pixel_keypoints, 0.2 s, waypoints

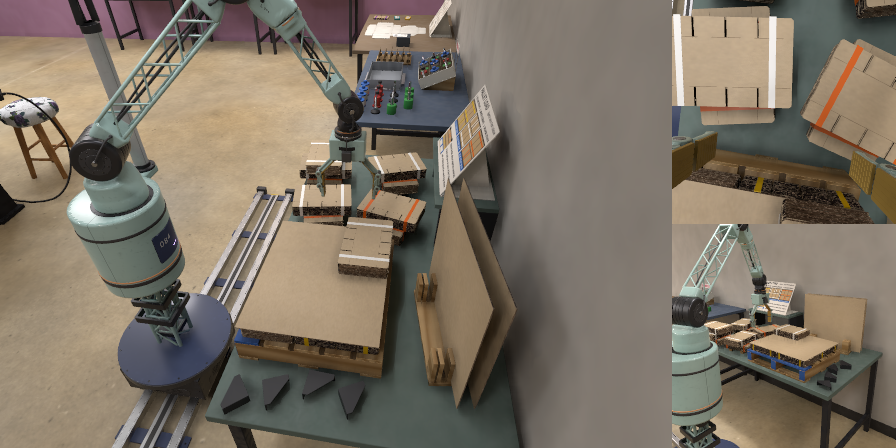R 46 -105 1487, 2 80 61, 99 6 -12, 172. Base. Camera 1055, -3 -78 -63

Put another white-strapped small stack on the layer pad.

R507403528483443527533446529 B500500500
